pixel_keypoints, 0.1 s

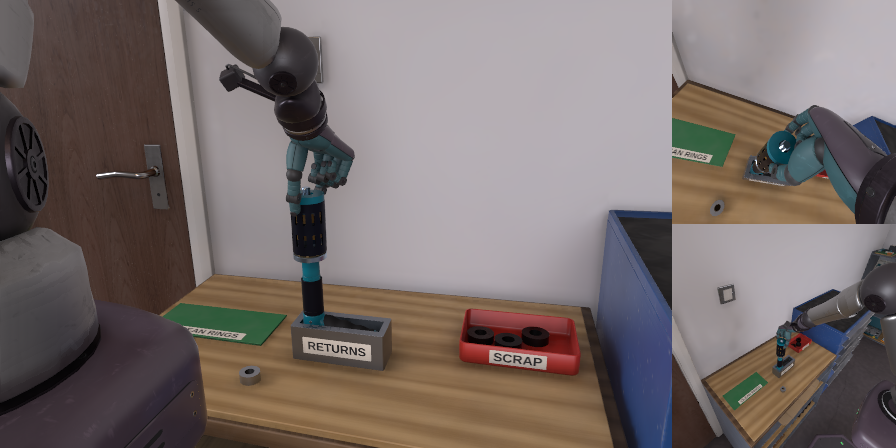R -42 -35 797, -13 91 39, 50 -28 82, 30, tips 15 14 124, 14 75 125, 6 45 63, -10 43 56, -22 41 51. Base. Camera 466, -5 -95 -30

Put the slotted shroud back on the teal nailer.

R481350501465472509477463493t501516497i502485497m500500500r500500500l501500500 B500500500
